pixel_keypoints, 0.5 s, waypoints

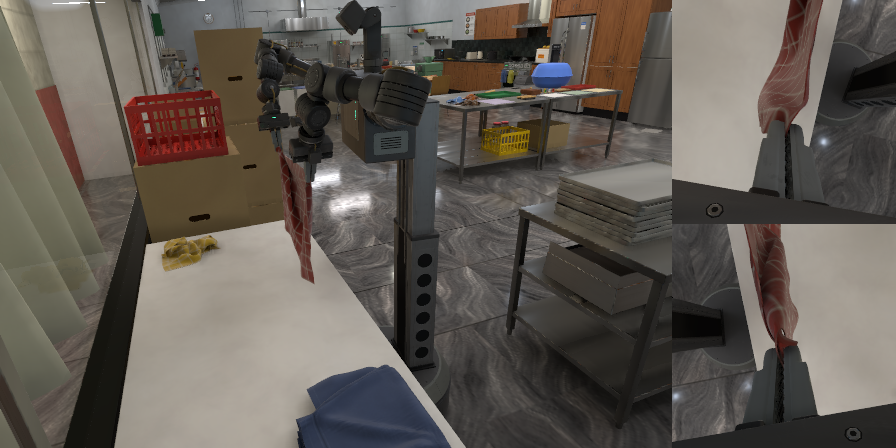R -213 -281 1554, 17 98 4, -94 18 -29, 3. L -75 -134 1197, -8 71 70, 94 -18 29, 2. Base. Camera 1604, -5 -92 -40

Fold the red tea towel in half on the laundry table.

R438358513448405514439406512 L476403518480453518469455516 B500500501
